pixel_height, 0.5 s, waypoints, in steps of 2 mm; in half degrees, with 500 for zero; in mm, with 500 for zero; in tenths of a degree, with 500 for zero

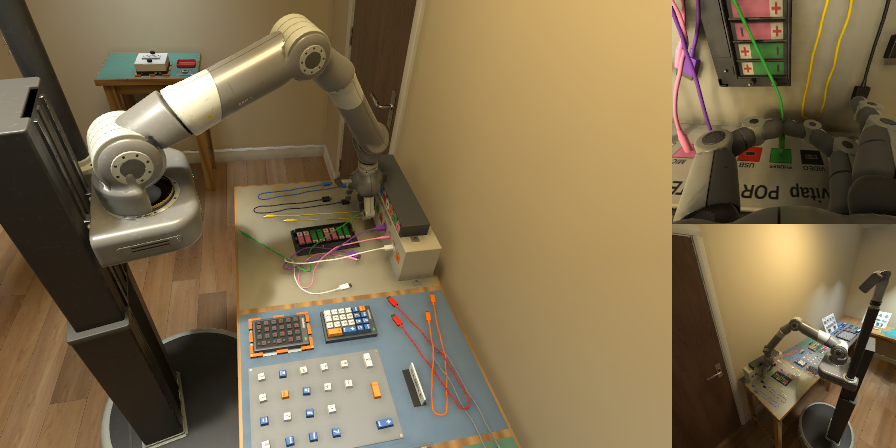R 148 859 993, 4 100 -1, -20 2 98, 0, tips 0 -12 159, 30 94 176, 0 8 161, -30 105 172. Base. Camera 1716, 4 68 73, 100 -7 0

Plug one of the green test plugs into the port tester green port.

R364211429500499500500t500522484i500500500m500468473r500502499 B500500500
